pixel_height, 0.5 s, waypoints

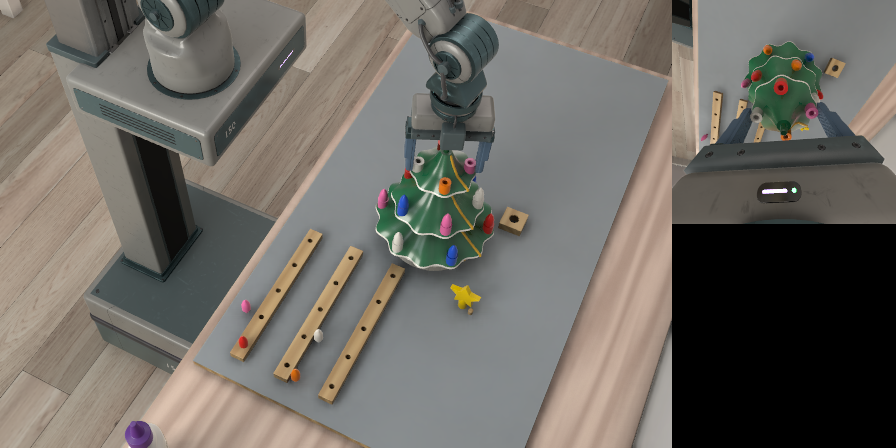R 163 955 799, 0 100 0, 100 0 -4, 92. Base. Camera 1155, 0 81 58, 100 0 0

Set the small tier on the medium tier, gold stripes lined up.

R442166187500498500492 B500500500
